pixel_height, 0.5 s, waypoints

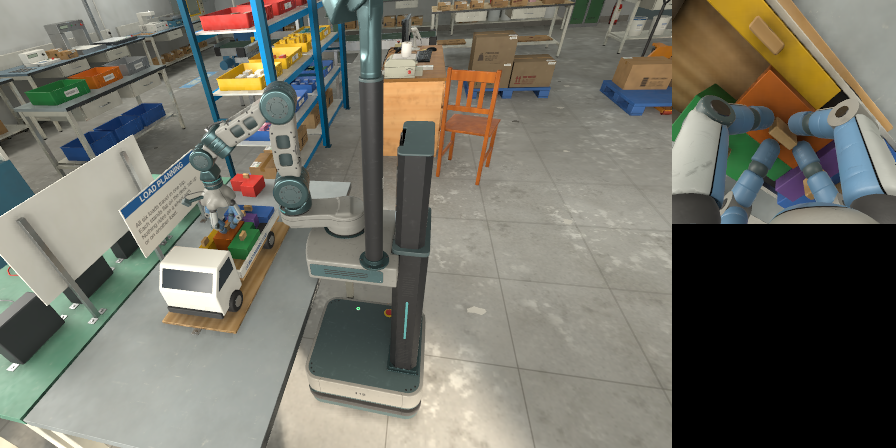R -435 698 946, 0 100 0, 21 0 98, 34, tips 0 -27 156, 19 0 154, 0 26 157, -19 0 153. Base. Camera 848, -5 61 79, 100 8 0

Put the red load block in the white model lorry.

R225206197500495500505t500498501i509500503m500503501r491500503 B500500500
